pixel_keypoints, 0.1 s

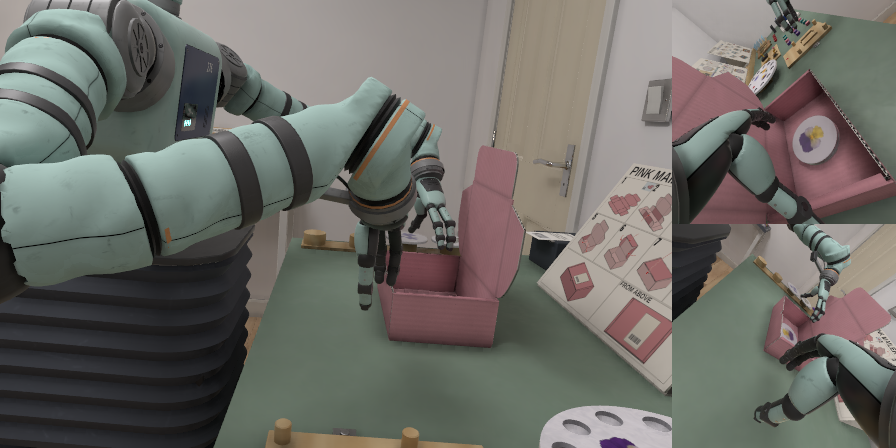R 44 69 559, -5 96 28, 35 -25 90, 59, tips 12 3 105, 18 75 106, 4 76 106. L 160 31 895, -6 98 18, -26 -19 95, 81, tips 13 28 92, 18 -106 93, 3 -107 94. Base. Camera 1117, 8 -97 -21

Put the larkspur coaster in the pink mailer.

R546432501526612497548572504t500500500i500500500m500500500 L590417555573505551595522557t500500500i500500500m500500500 B500500500
